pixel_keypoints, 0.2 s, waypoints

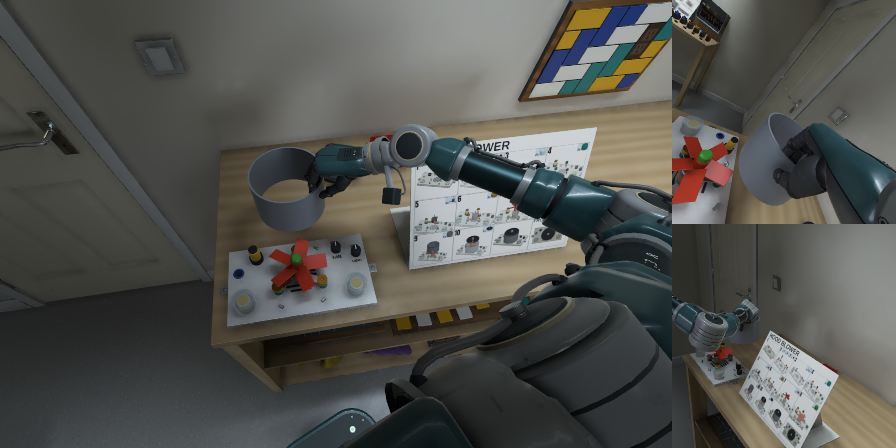R -34 -67 674, -36 45 82, -91 -35 -21, 0, tips 16 39 124, 22 55 125, 5 51 124, -12 51 122, -27 61 109. Base. Head -30 55. Camera 1611, 0 -56 -83

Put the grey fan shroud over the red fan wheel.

R509429450490485456481479455t500521491i498486494m500496498r500496498l500500500 B500500500
